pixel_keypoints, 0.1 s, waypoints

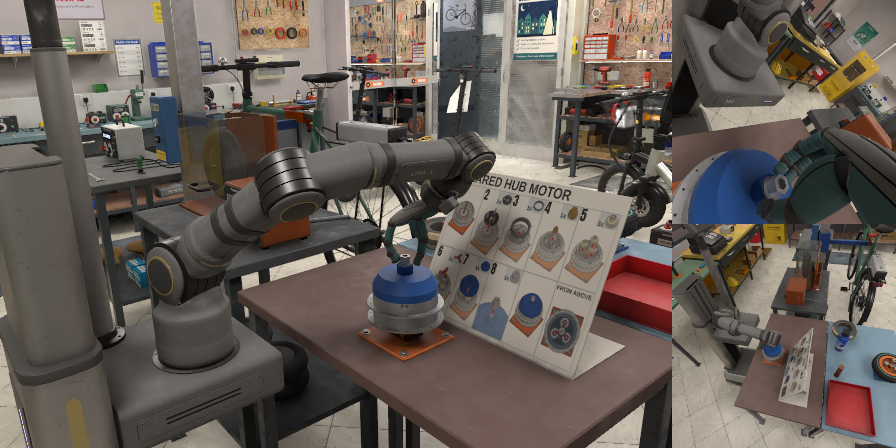R 126 61 1014, 3 95 30, -88 -11 46, 27, tips 13 19 104, 18 59 105, 3 59 105. Base. Camera 520, -4 -96 -29

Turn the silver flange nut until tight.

R569451501583550503554546497t500500500i500500500m500500500 B500500500
